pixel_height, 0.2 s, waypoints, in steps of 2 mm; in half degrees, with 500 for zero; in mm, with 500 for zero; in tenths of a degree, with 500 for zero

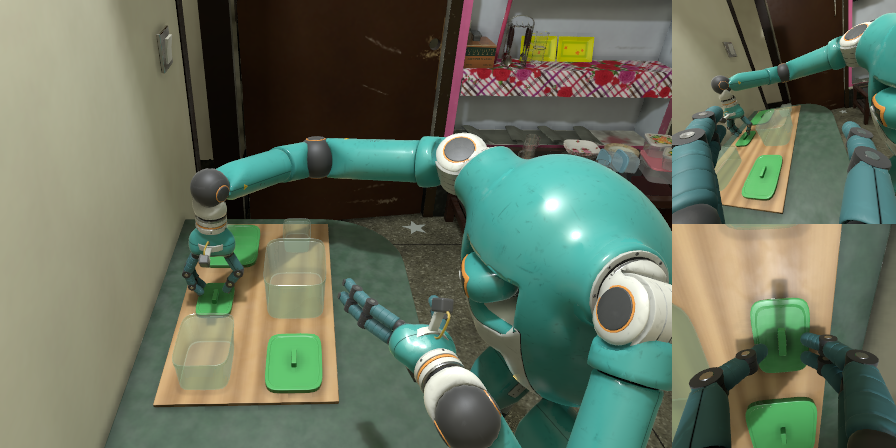R -235 728 896, -6 100 0, -100 -6 -4, 36, tips 0 -27 145, 12 26 146, -12 26 146. L 100 525 627, -27 7 96, 92 30 23, 126, tips 0 75 145, 12 -74 147, -12 -74 147. Base. Camera 1578, 2 53 85, 100 -3 0

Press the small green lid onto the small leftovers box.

R213287422500500501493t500504500i500496500m500496500
